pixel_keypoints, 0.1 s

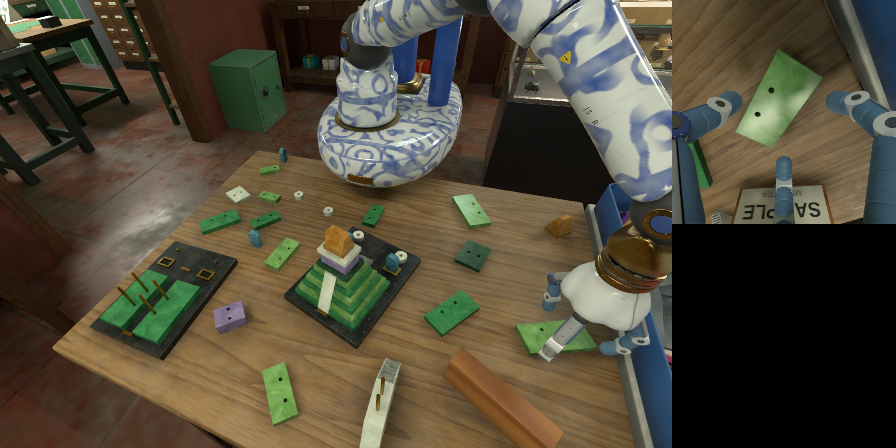R 351 166 482, 7 72 70, 7 69 -72, 84, tips 0 -50 147, 43 25 147, -44 25 146. Base. Camera 1318, -7 -72 -69

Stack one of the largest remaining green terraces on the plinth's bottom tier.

R764607533706625528745725525t500500500i500500499m500500501 B500500500
